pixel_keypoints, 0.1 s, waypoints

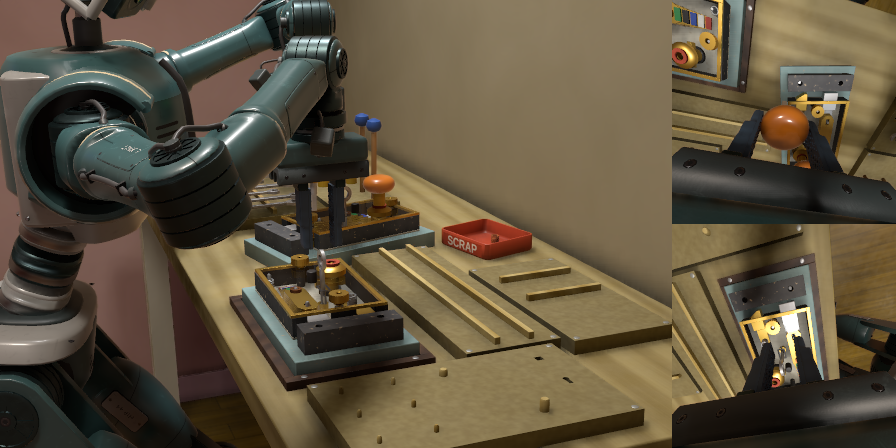R -18 15 1166, 3 96 27, -95 11 -29, 26. L -32 -91 1447, 2 96 28, -31 -26 91, 51. Base. Camera 460, -3 -96 -27

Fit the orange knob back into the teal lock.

R482379416505532420466539419 L481299429478420428492433432 B500500500
